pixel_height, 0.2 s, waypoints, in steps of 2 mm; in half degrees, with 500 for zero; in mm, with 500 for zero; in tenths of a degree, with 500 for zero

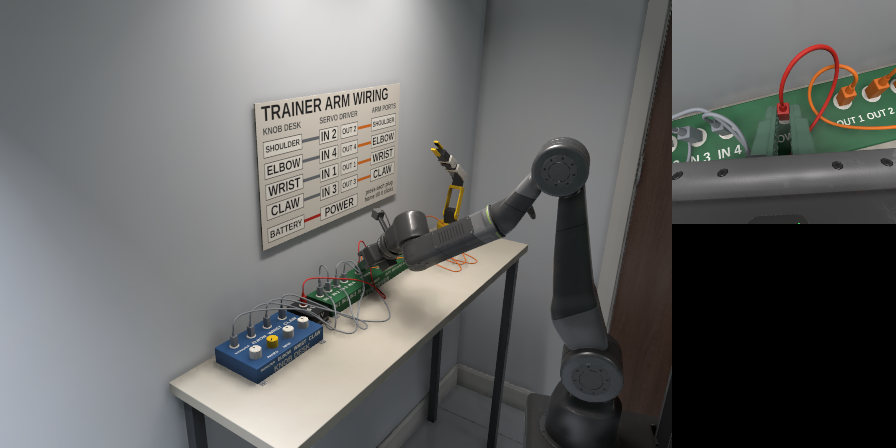R 65 588 1290, -50 68 54, 74 1 67, 11. Base. Camera 1463, 0 34 94, 100 1 0

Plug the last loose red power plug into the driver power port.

R360266438500500500489 B499500500
